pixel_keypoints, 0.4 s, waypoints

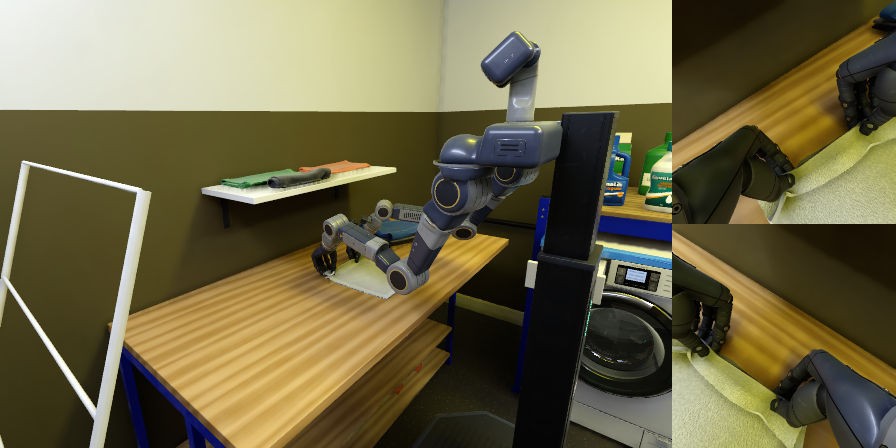R 72 141 1436, -6 100 8, -82 -9 56, 3, tips 17 33 125, 20 51 126, 5 51 126, -13 47 122, -28 49 110. L -19 172 1337, 22 90 37, 67 13 -73, 1, tips 15 -36 125, 19 -52 126, 4 -51 126, -13 -47 122, -28 -49 109. Base. Camera 1354, -3 -96 -28

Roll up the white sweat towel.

R519506498518550502516549497t501534486i499482492m500489495r500501500l500500500 L488525498495567502493566496t504469486i500516493m501509495r500500500l500500500 B500500500
